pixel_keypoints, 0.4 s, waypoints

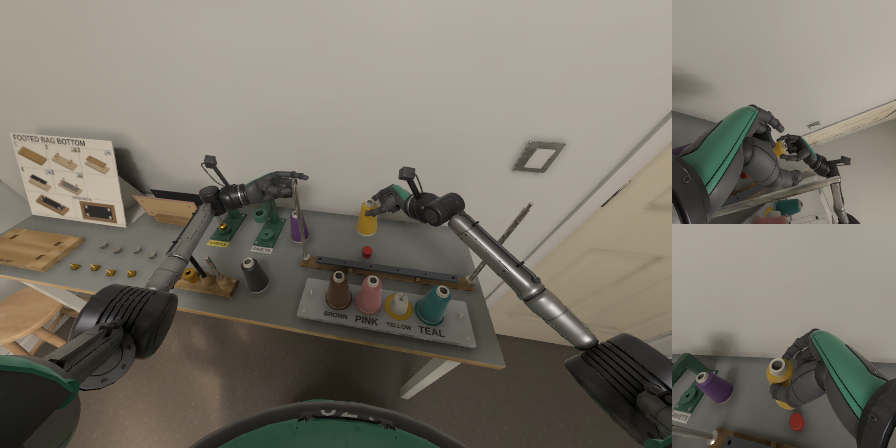R 100 -49 642, -71 32 63, 28 -69 67, 24, tips 15 21 124, 15 75 125, 6 45 63, -10 42 56, -22 41 51. L -105 -105 585, 91 14 -39, -39 56 -73, 45, tips 14 -6 124, 15 -88 125, 7 -44 74, -10 -40 66, -21 -39 60. Base. Head 4 44. Camera 595, 0 -71 -71

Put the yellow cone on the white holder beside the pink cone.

R597454368551498357550486348t501518496i503483496m500500500r500501499l500500500 L423434499451448494466430504t500500500i500500500m500500500r500500499l500500500 B500500500
